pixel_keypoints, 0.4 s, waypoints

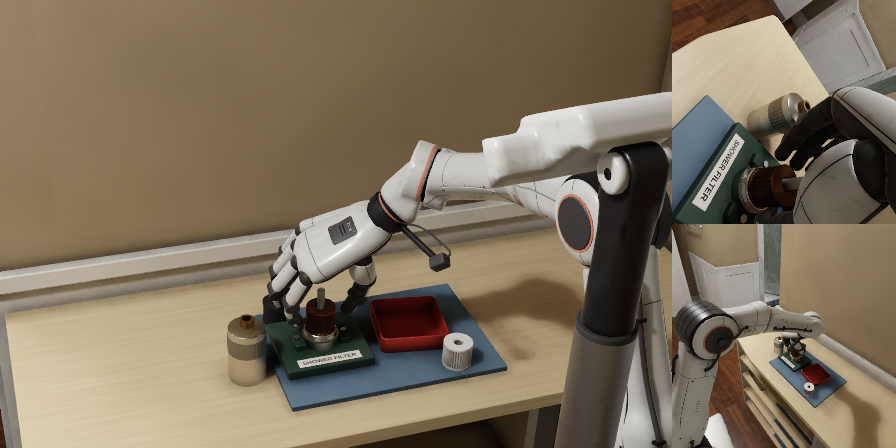R -21 131 1720, -13 65 75, -95 13 -28, 61, tips 21 25 176, 30 108 178, 5 108 177, -18 109 173, -40 111 155. Base. Camera 1095, 3 -86 -52

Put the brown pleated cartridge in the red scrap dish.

R496554500506622499464632502t500509500i500493500m500493500r500491500l500491500 B500500500
